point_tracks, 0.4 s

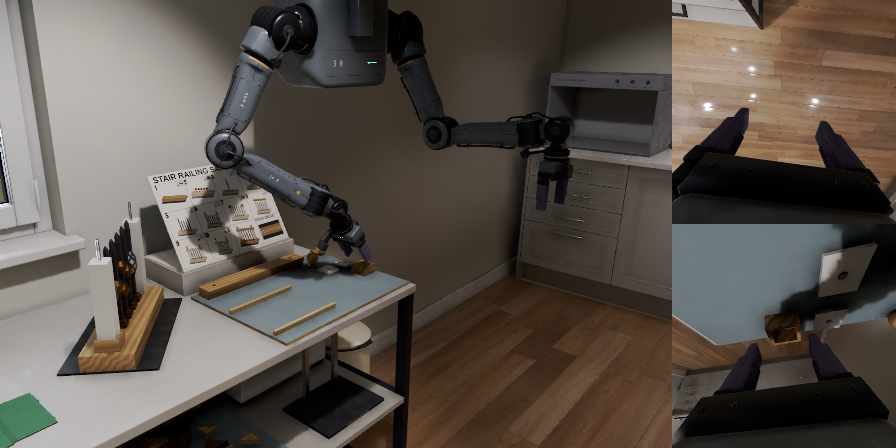R 68 94 1779, 37 67 64, -75 -20 64, 66. L 612 -61 1623, 0 95 30, 74 -20 64, 94. Camera 698, 0 -95 -30
0: (343.0, 227.5, 1.702)
1: (367.6, 256.3, 1.752)
2: (346.3, 249.9, 1.807)
10: (554.6, 160.1, 1.587)
11: (559.4, 198.3, 1.660)
12: (539.4, 205.2, 1.586)

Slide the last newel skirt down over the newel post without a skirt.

0: (342.5, 241.5, 1.715)
1: (367.0, 269.5, 1.765)
2: (345.9, 262.6, 1.820)
10: (554.7, 160.0, 1.587)
11: (559.5, 198.2, 1.660)
12: (539.5, 205.1, 1.587)
